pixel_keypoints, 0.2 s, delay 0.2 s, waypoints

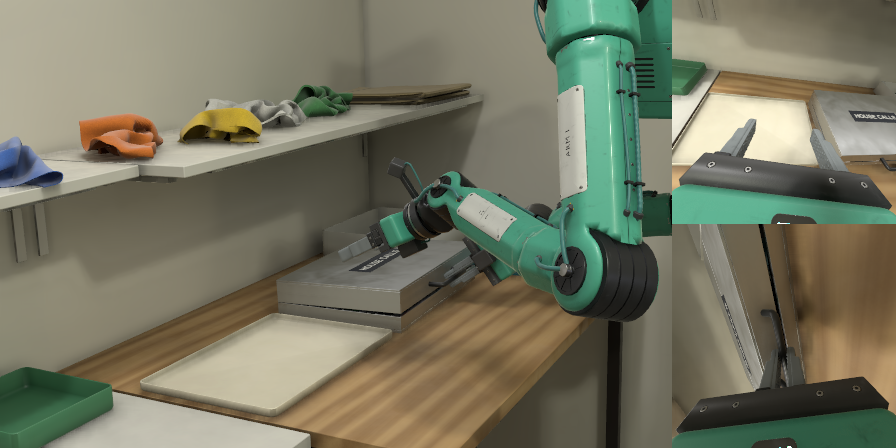R 238 109 1918, -70 51 51, 54 84 -10, 10. L 45 41 1582, -68 36 63, 61 -19 77, 80. Base. Camera 585, -4 -98 -21

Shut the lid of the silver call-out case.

R661537501613573500619589501 L577496500 B500500500
